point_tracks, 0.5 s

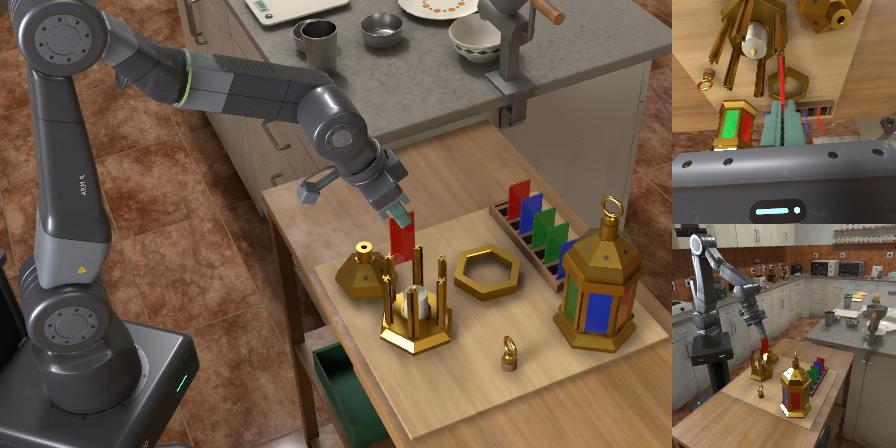R 98 -11 1417, 46 54 70, -38 -60 71, 2. Base. Camera 1976, -8 -74 -67
0: (365.6, 168.6, 1.333)
1: (403.9, 219.9, 1.409)
2: (397.7, 211.3, 1.425)
base: (0.000, 0.000, 0.000)

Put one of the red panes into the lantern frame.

0: (368.4, 207.7, 1.382)
1: (404.9, 255.0, 1.459)
2: (399.3, 246.9, 1.474)
